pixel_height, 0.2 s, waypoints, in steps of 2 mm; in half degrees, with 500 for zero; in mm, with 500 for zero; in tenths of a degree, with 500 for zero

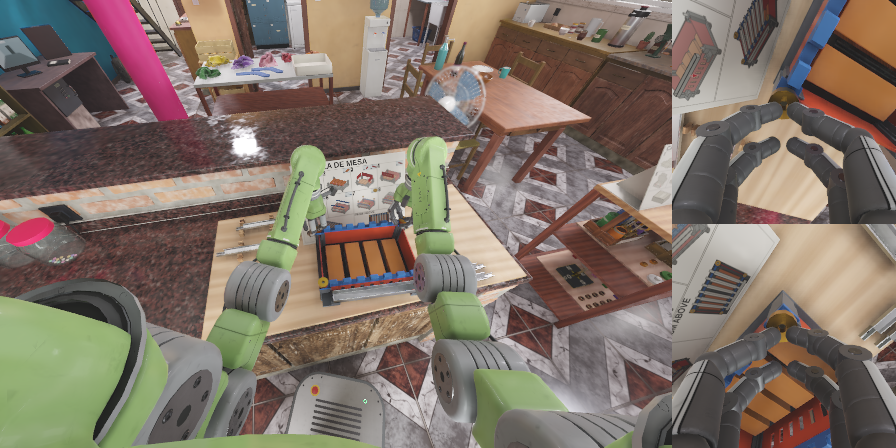R 221 579 485, -3 100 -3, 79 0 -61, 4, tips 18 -10 146, 18 10 146, -18 10 147, -18 -10 147. L -77 579 454, -3 100 -1, 55 1 -84, 3, tips 19 10 146, 18 -9 146, -18 -11 146, -18 10 147. Base. Camera 1665, 0 78 63, 100 0 0

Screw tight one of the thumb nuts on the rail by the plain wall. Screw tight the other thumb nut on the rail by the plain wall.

R397219539499563501502t501499501i500501502m500500500r500500500 L311226539499563502503t500501501i500498500m500500500r500500500 B500500500
